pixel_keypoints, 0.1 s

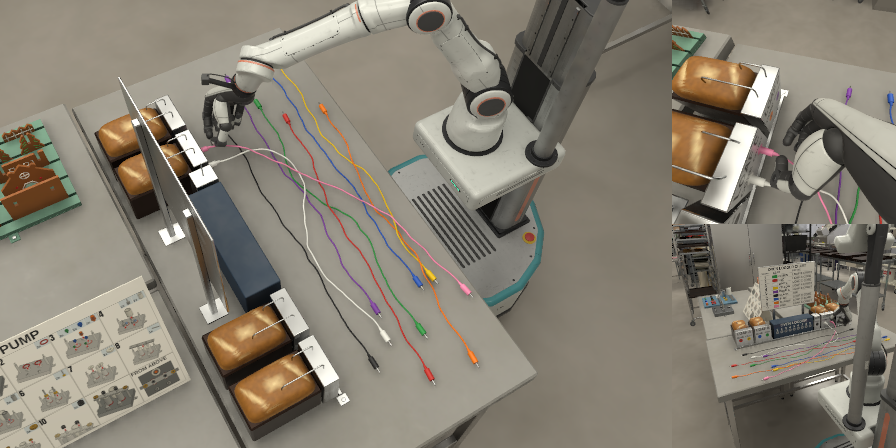R -323 -213 1877, -24 88 41, -43 -48 77, 10, tips 25 44 154, 25 89 156, 9 62 105, -14 57 93, -30 56 85. Base. Camera 1583, 4 -51 -86

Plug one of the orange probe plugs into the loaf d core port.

R397302498387368502386362499t500500500i500500500m500500500r500500500l500500500 B500500500
